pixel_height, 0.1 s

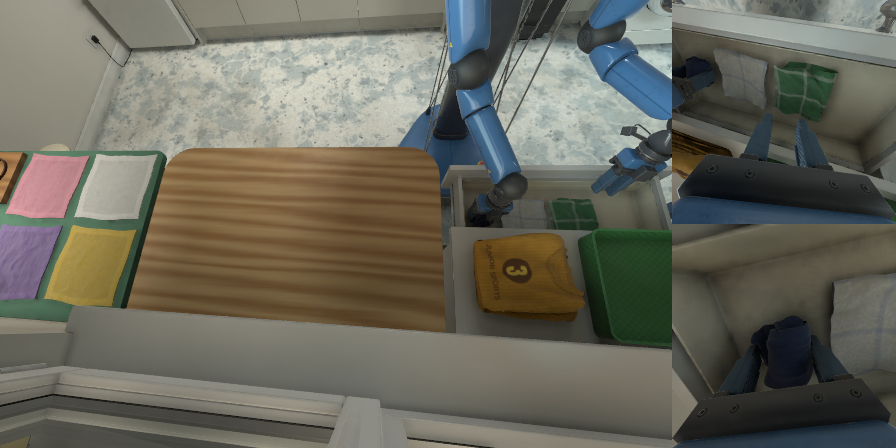R 374 1002 349, 0 100 0, 100 0 -7, 67. L 662 863 366, -26 92 -28, 96 23 -15, 34. Base. Camera 1028, -11 94 32, 99 12 0

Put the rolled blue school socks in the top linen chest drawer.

R481214030500500500500 L604188164500500500501
